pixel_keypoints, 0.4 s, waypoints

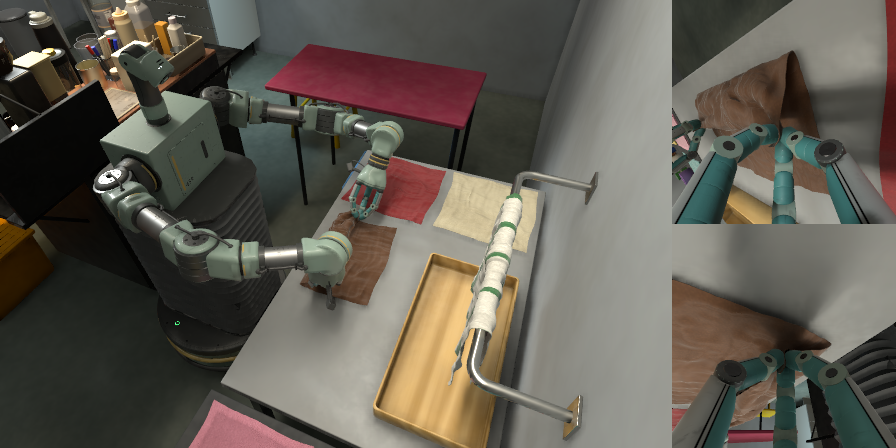R -34 145 1158, -10 35 93, -92 -39 5, 0, tips 0 -8 148, 5 5 149, -5 5 148. L 73 -32 1310, -31 91 28, 15 -24 96, 0, tips 0 4 148, 9 -7 148, -7 -4 149. Base. Camera 1769, -4 -68 -73

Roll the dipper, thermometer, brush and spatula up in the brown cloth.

R491572509493591508482584508t500518490i480486485m518488487 L537435511523488517523491510t500484491i481512487m520512486 B500500500
